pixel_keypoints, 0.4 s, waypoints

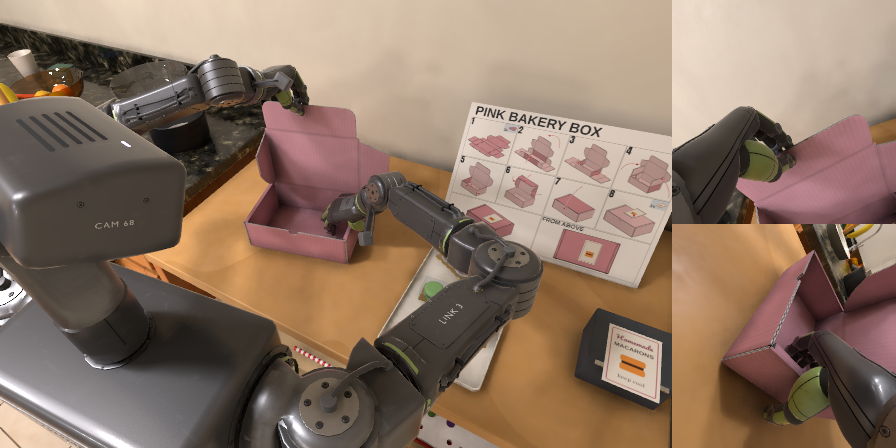R 30 21 977, 17 48 86, -94 -18 29, 69, tips 15 4 125, 21 86 126, 4 89 125, -13 90 122, -27 92 108. L -76 -249 865, 37 41 83, -27 91 -32, 0, tips 17 -40 124, 24 -53 125, 5 -51 125, -13 -51 122, -27 -54 109. Base. Camera 714, -7 -72 -69

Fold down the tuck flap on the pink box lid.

R502480509531524504493515509t500501500i500506500m500500500r500500500l500500500 L428289472459347481462329479t504464481i496517492m501510494r502507496l501502499 B500500500
